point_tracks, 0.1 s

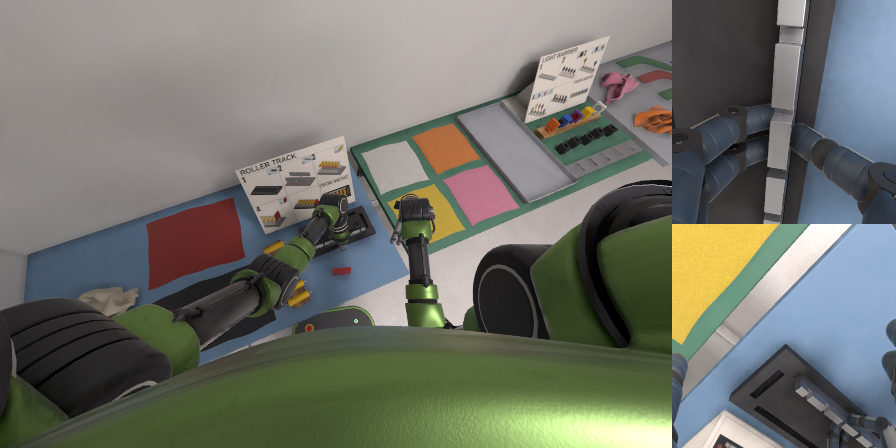R 234 -3 912, -1 41 91, -30 87 -39, 126, tips 0 -75 146, 12 74 147, -12 74 147. L 9 66 1015, -4 29 96, 37 89 -25, 5, tips 0 10 142, 12 -12 145, -12 -12 145. Base. Head -9 66. Camera 1795, 0 -41 -91
0: (408.1, 206.8, 0.803)
1: (403.2, 205.3, 0.941)
2: (394.9, 240.1, 0.884)
3: (0.000, -0.075, 0.146)
4: (0.012, 0.074, 0.147)
5: (-0.012, 0.074, 0.147)
10: (339.0, 231.5, 0.900)
11: (338.4, 242.0, 1.011)
12: (336.1, 236.4, 1.018)
13: (0.000, 0.010, 0.142)
14: (0.012, -0.012, 0.145)
15: (-0.012, -0.012, 0.145)
base: (0.000, 0.000, 0.000)
head: (-0.149, 1.149)

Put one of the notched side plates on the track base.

0: (408.1, 206.5, 0.804)
1: (403.1, 205.2, 0.942)
2: (394.9, 239.9, 0.884)
10: (338.7, 232.9, 0.911)
11: (338.0, 242.6, 1.023)
12: (336.1, 238.2, 1.028)
13: (0.000, -0.012, 0.130)
14: (0.012, 0.007, 0.136)
15: (-0.012, 0.008, 0.135)
base: (0.000, 0.000, -0.001)
